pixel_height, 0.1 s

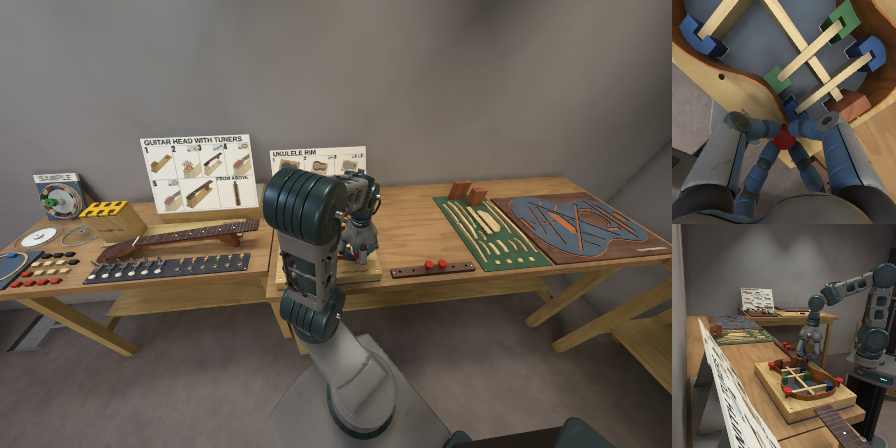R 73 601 484, 1 100 1, 98 -1 18, 22, tips 0 -20 155, 21 0 156, 0 21 156, -21 0 156. Base. Head -37 43. Camera 693, 0 68 73, 100 0 0

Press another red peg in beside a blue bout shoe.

R356256085500500500485t500524486i461500472m500460470r539500471 B500500500
